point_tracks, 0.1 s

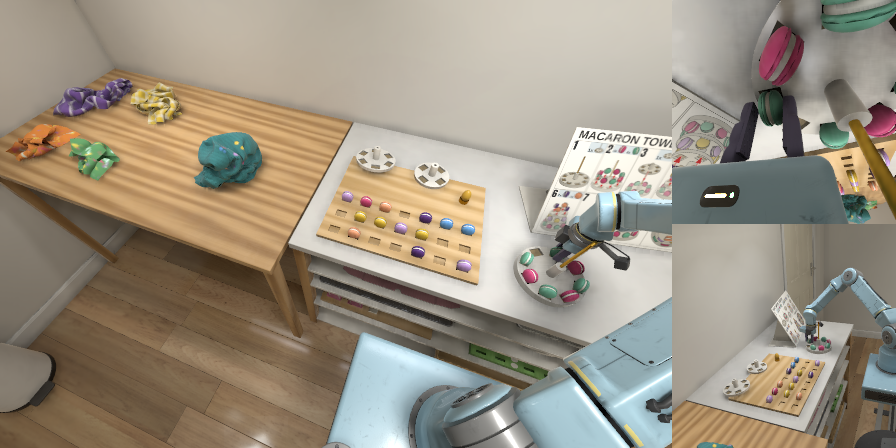R 599 85 762, 0 58 81, -57 67 -47, 32. Base. Camera 712, 0 -57 -82
0: (590.4, 229.7, 0.664)
1: (559.7, 247.9, 0.775)
2: (556.0, 261.8, 0.750)
base: (0.000, 0.000, 0.000)

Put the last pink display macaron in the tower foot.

0: (592.1, 228.5, 0.660)
1: (561.0, 246.9, 0.770)
2: (557.2, 260.9, 0.746)
